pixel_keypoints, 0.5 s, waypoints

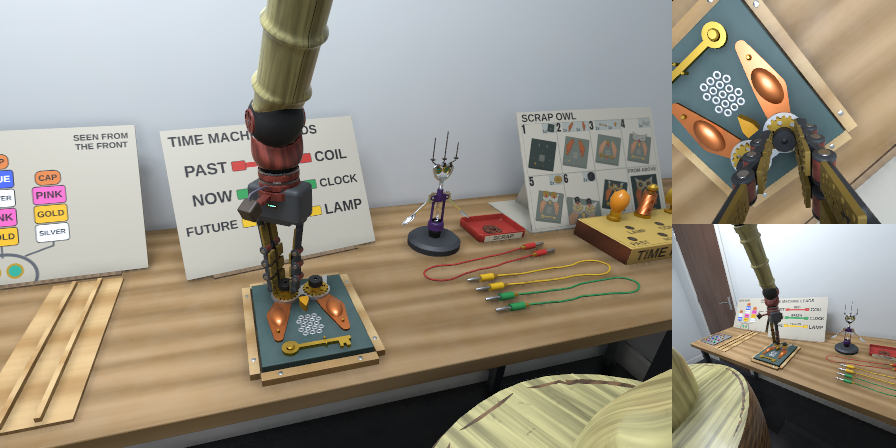R -89 95 708, -1 89 45, -92 -18 34, 24. Base. Camera 463, 1 -89 -45

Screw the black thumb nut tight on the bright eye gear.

R446488498449588488450571510 B500500500
